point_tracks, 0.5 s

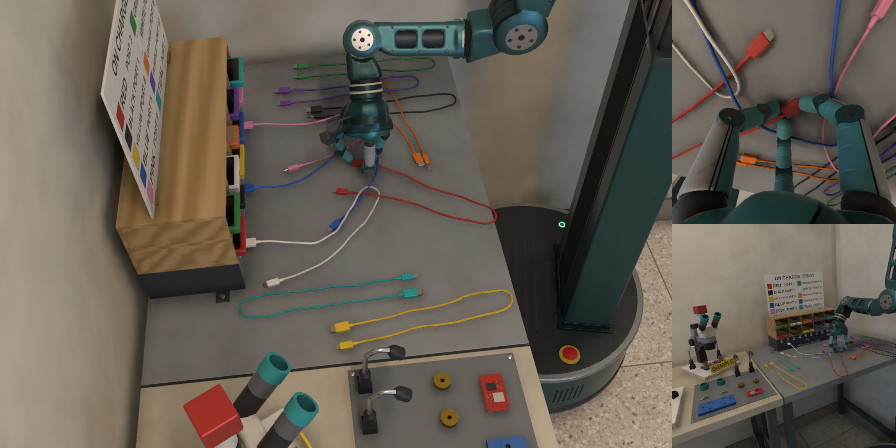R 52 -122 1423, -2 61 80, -17 -79 60, 25, tips 0 -16 153, 25 15 153, -15 8 153. Base. Camera 1058, -6 -62 -78
0: (365.4, 114.1, 1.327)
1: (364.5, 168.0, 1.409)
2: (360.2, 150.9, 1.436)
3: (0.000, -0.016, 0.153)
4: (0.025, 0.015, 0.153)
5: (-0.015, 0.008, 0.153)
base: (0.000, 0.000, 0.000)

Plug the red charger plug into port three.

0: (366.1, 116.0, 1.331)
1: (365.3, 165.6, 1.420)
2: (363.1, 156.9, 1.433)
3: (0.000, 0.001, 0.148)
4: (0.024, 0.014, 0.153)
5: (-0.004, 0.002, 0.151)
